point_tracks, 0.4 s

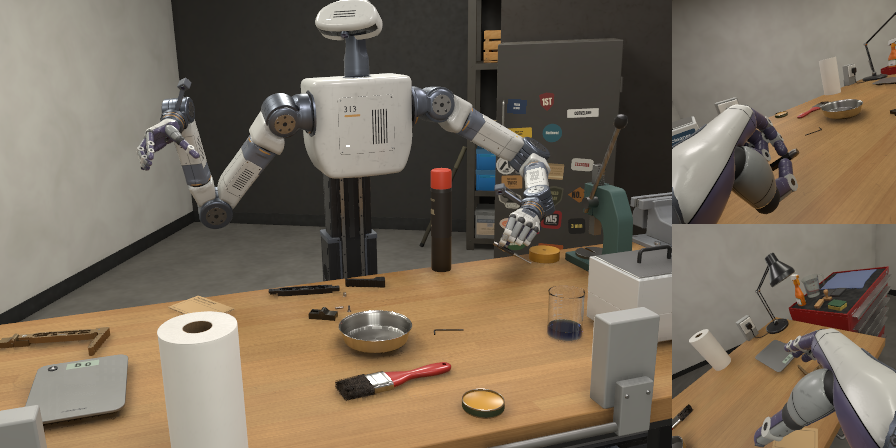R -387 -161 1609, 52 68 -51, -78 13 -62, 96, tips 15 -12 123, 21 106 124, 4 106 125, -13 107 122, -28 104 102. L 396 61 1638, -54 82 -19, 14 32 94, 0, tips 18 -35 106, 19 -54 108, 6 -45 64, -10 -42 57, -22 -41 52. Base. Camera 619, -4 -96 -27
0: (152.0, 124.4, 1.670)
1: (193.7, 153.4, 1.644)
2: (148.4, 156.8, 1.573)
3: (0.015, -0.012, 0.123)
4: (0.021, 0.106, 0.124)
5: (0.004, 0.106, 0.125)
6: (-0.013, 0.107, 0.122)
7: (-0.028, 0.104, 0.102)
10: (523.7, 207.9, 1.661)
11: (499.1, 249.6, 1.647)
12: (499.8, 247.3, 1.628)
13: (0.018, -0.035, 0.106)
14: (0.019, -0.054, 0.108)
15: (0.006, -0.045, 0.064)
16: (-0.010, -0.042, 0.057)
17: (-0.022, -0.041, 0.052)
base: (0.000, 0.000, 0.000)

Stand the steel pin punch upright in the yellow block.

0: (152.0, 124.4, 1.670)
1: (193.7, 153.5, 1.644)
2: (148.4, 156.9, 1.573)
10: (531.7, 207.4, 1.717)
11: (507.7, 243.6, 1.680)
12: (511.0, 240.9, 1.661)
13: (0.019, -0.037, 0.104)
14: (0.019, -0.051, 0.106)
16: (-0.010, -0.042, 0.058)
17: (-0.021, -0.041, 0.053)
